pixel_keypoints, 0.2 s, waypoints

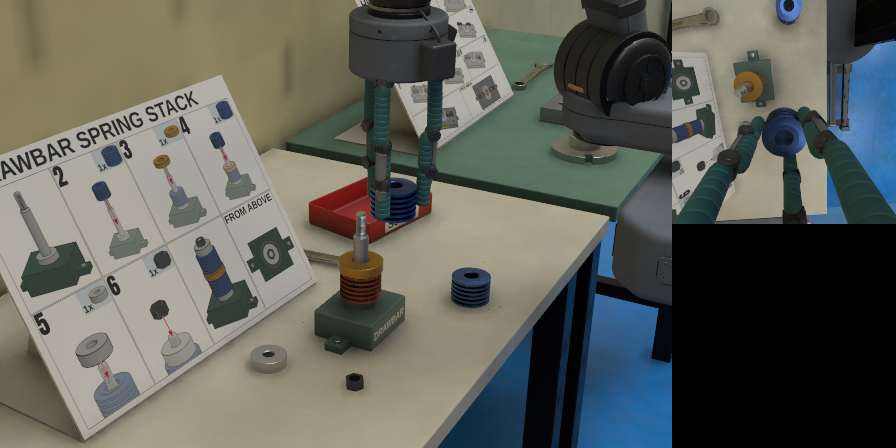R 62 -33 1097, 0 91 41, 99 -4 11, 49. Camera 631, 0 -91 -41

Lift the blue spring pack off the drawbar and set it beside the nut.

R582330468550495469606491468
